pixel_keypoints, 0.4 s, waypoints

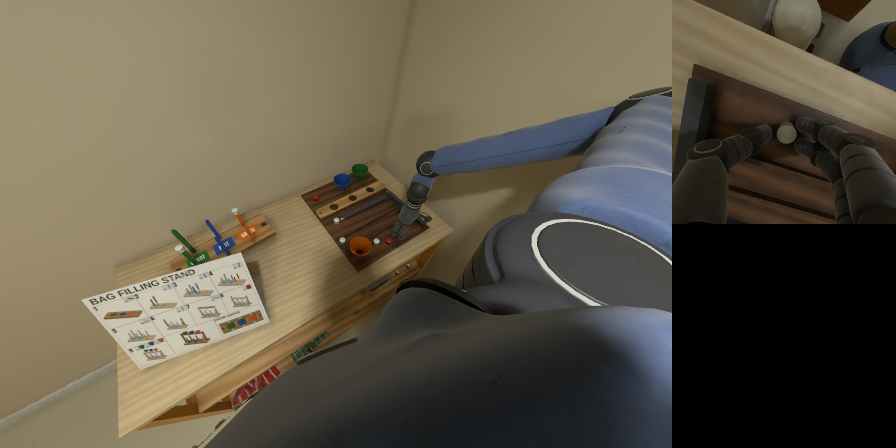R 302 32 1015, 1 60 80, -65 61 -46, 30, tips 0 -27 177, 15 25 178, -15 26 178. Base. Head -31 53. Camera 868, 0 -60 -80

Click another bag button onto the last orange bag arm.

R572484500567506497563513503t500505500i500494500m500495500 B500500500
